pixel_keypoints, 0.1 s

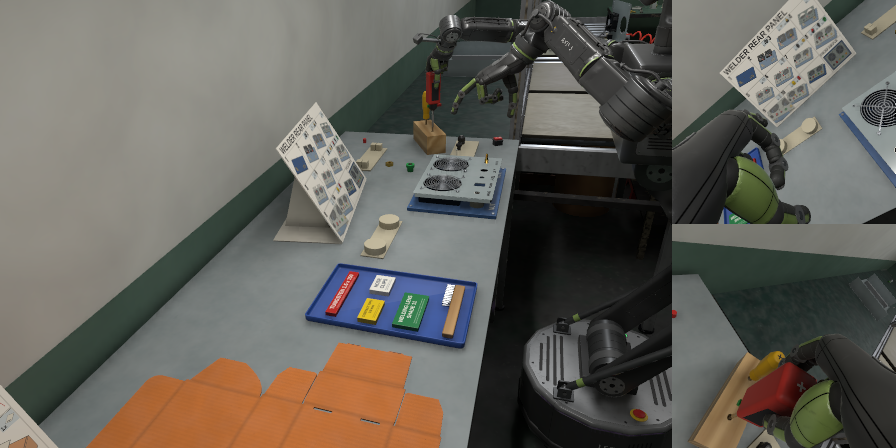R 344 -494 1827, 5 88 48, -13 -47 87, 35, tips 15 21 124, 25 71 125, 6 72 125, -10 43 55, -22 42 51. L 362 -261 1206, 8 88 47, 93 10 -35, 61, tips 14 -6 125, 19 -31 88, 4 -132 119, -9 -33 68, -19 -34 62. Base. Camera 690, -7 -88 -47

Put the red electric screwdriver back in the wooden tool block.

R597244504597298508595295500t505544481i497478493m500478491r500499500l501499500 L657252500674332499635330501t500500500i500500500r500500499l501500501 B500500500
